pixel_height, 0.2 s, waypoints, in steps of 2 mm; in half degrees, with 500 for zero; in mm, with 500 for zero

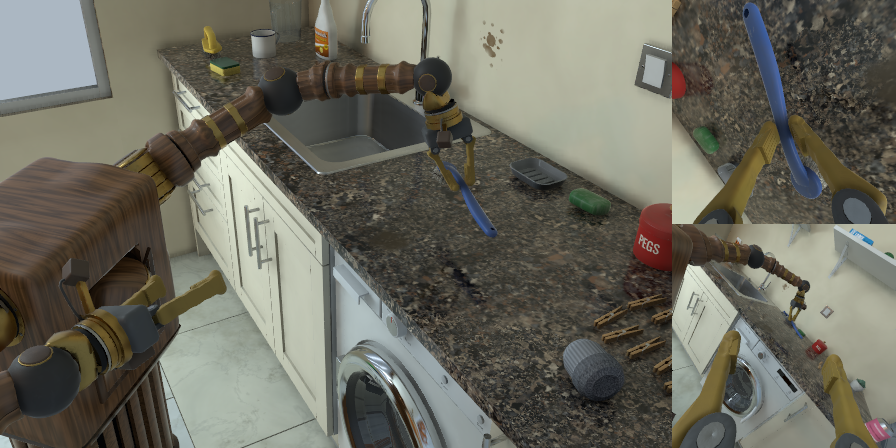R -198 510 680, 52 6 85, 80 -39 -46, 100. L 235 616 1153, 31 94 -16, -95 29 -14, 14. Camera 1640, -1 53 85, 100 1 0

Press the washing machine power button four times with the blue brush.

R183285565500500500500 L445189512497483502486
